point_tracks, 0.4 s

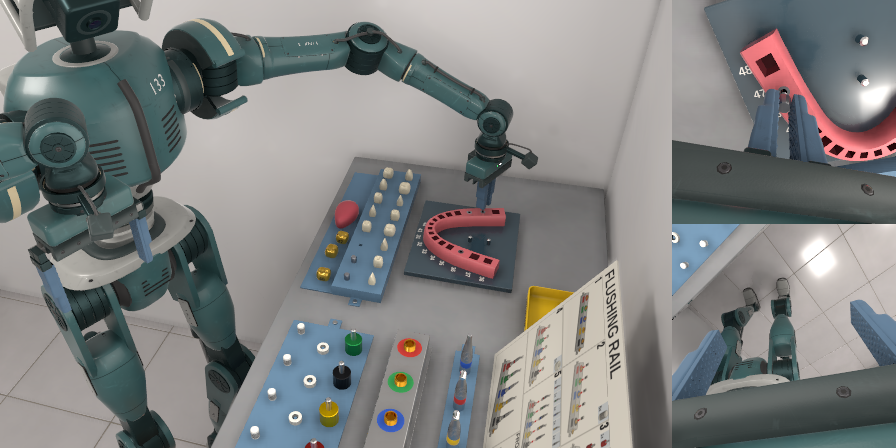R -295 66 826, 3 79 62, -67 47 -58, 110. L 328 -51 1436, 3 79 62, -69 46 -55, 11. Base. Camera 923, -3 -79 -62
0: (78.1, 198.6, 0.752)
1: (146.2, 249.5, 0.864)
2: (57.2, 302.6, 0.789)
10: (489.3, 154.0, 1.361)
11: (479.0, 203.2, 1.427)
12: (486.9, 197.1, 1.444)
base: (0.000, 0.000, 0.000)

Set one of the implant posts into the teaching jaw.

0: (78.1, 198.7, 0.752)
1: (146.2, 249.5, 0.864)
2: (57.2, 302.6, 0.789)
10: (488.8, 158.2, 1.367)
11: (480.0, 205.9, 1.436)
12: (485.1, 201.9, 1.447)
